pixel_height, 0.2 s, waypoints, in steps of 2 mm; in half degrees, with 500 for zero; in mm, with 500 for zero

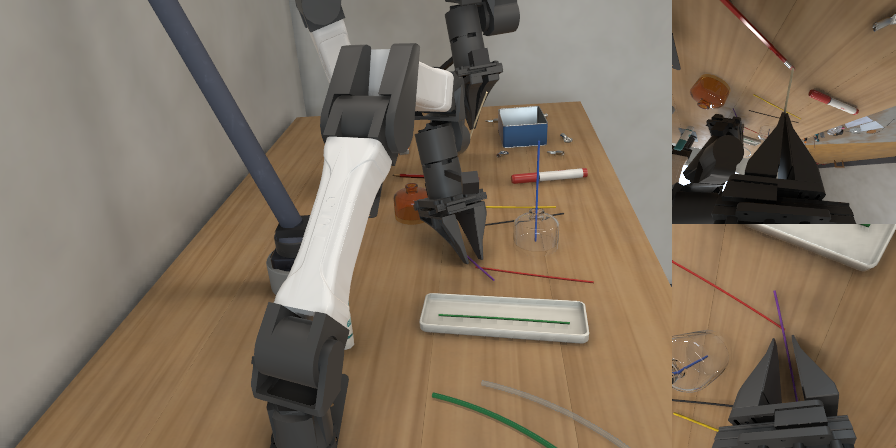R 146 462 747, 12 93 -34, -96 2 -28, 21. L 208 360 1040, 8 91 -41, 98 0 21, 2. Camera 1276, -6 46 89, 99 13 0

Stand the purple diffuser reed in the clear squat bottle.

R470254407499500500480 L471122458500500500498
